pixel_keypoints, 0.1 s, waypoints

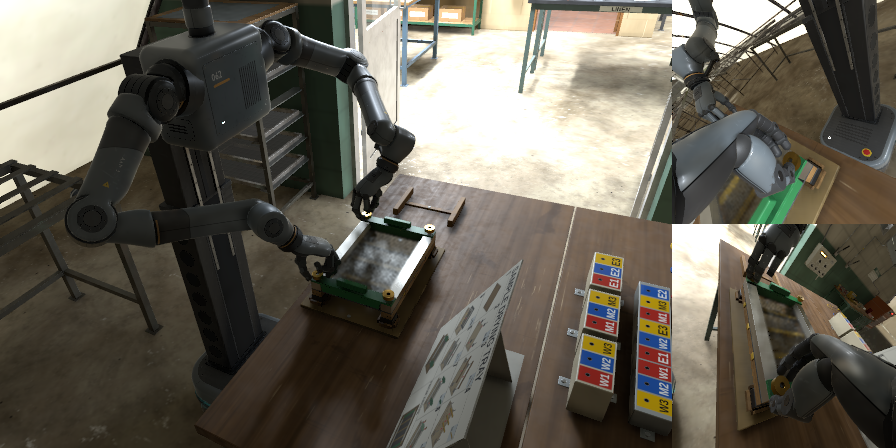R -46 122 1227, 7 83 56, 93 -25 27, 31, tips 17 23 123, 26 69 124, 6 71 124, -13 40 66. L 93 -38 1428, 7 82 57, 83 -37 42, 22, tips 18 -34 119, 26 -72 125, 6 -71 124, -13 -40 67. Base. Camera 893, -6 -82 -57

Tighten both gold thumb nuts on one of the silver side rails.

R476513499474577497488566502t500499500i500502500m500501500r500500501 L530429506536475512527489500t498514505i500500500m500500500r500500500 B500500500
